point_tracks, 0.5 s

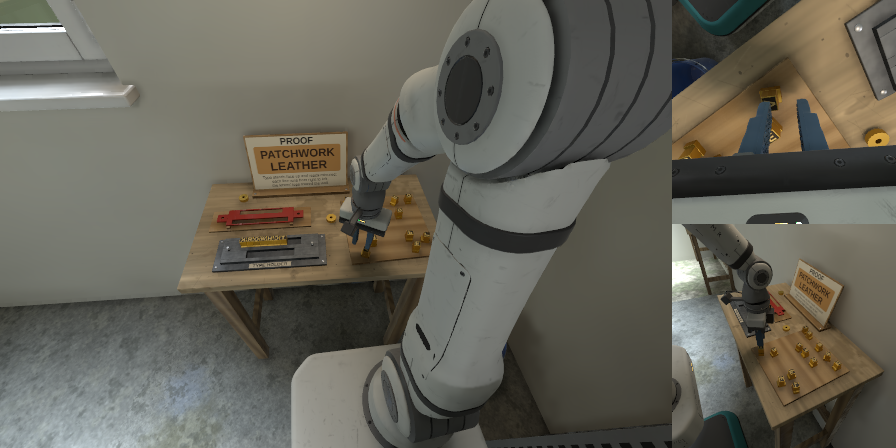R 66 45 693, -1 64 77, -91 -32 26, 24. Camera 1419, 0 -65 -76
0: (365.1, 208.4, 0.601)
1: (368.9, 243.3, 0.687)
2: (352.8, 237.6, 0.698)

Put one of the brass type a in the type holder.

0: (369.4, 210.8, 0.604)
1: (373.3, 244.6, 0.691)
2: (356.8, 239.8, 0.701)
